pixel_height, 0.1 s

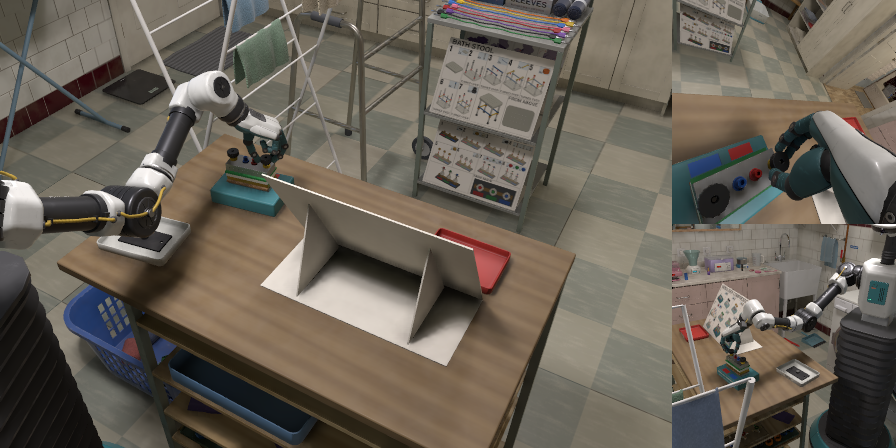R -168 864 1249, -1 100 -1, 95 1 30, 21, tips 16 29 124, 23 65 125, 6 65 125, -10 40 64, -21 39 57. Base. Camera 993, 0 65 76, 100 1 0

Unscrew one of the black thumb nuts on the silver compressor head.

R265155130501437501484t500512497i500497499m500495499r500500497l501501498 B500500500
